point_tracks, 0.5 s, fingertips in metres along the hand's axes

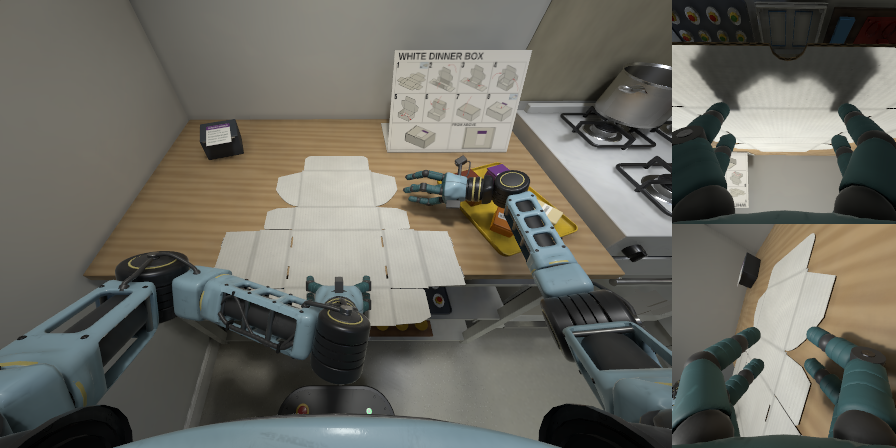R 209 -98 675, -86 -9 50, 46 29 84, 43, tips 19 -30 131, 19 30 131, -19 30 131, -19 -30 131. L 5 138 524, 0 -4 100, -100 0 0, 105, tips 18 60 131, 19 -60 131, -19 -60 131, -19 60 131. Base. Head 0 52. Camera 1373, 0 -61 -79
0: (460.0, 188.2, 0.614)
1: (408.8, 182.5, 0.648)
2: (413.5, 192.1, 0.701)
3 thumb: (0.019, -0.030, 0.131)
4 index: (0.019, 0.030, 0.131)
5 middle: (-0.019, 0.030, 0.131)
6 ring: (-0.019, -0.030, 0.131)
10: (338.1, 309.4, 0.404)
11: (308.1, 287.6, 0.524)
12: (366.5, 287.4, 0.524)
13 thumb: (0.018, 0.060, 0.131)
14 index: (0.019, -0.060, 0.131)
15 middle: (-0.019, -0.060, 0.131)
16 ring: (-0.019, 0.060, 0.131)
base: (0.000, 0.000, 0.000)
head: (-0.002, 0.908)

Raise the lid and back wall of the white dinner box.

10: (338.3, 313.7, 0.421)
11: (309.2, 291.6, 0.541)
12: (365.7, 291.4, 0.541)
13 thumb: (0.019, 0.061, 0.131)
